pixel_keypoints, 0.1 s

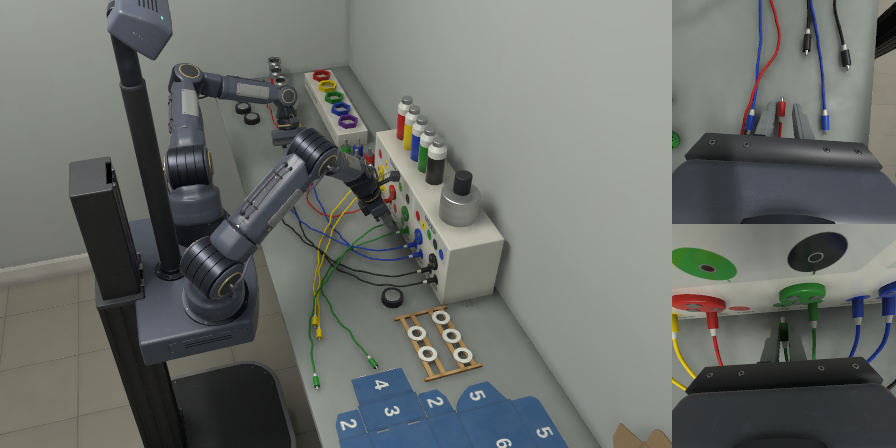R 152 -7 1930, 44 60 67, 28 62 -73, 12. L -137 -189 2151, 12 97 22, -97 16 -19, 24. Base. Camera 1301, 0 -76 -65

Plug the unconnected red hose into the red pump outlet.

R536456499552491497554497502 L453365507451421507465418507 B500500500
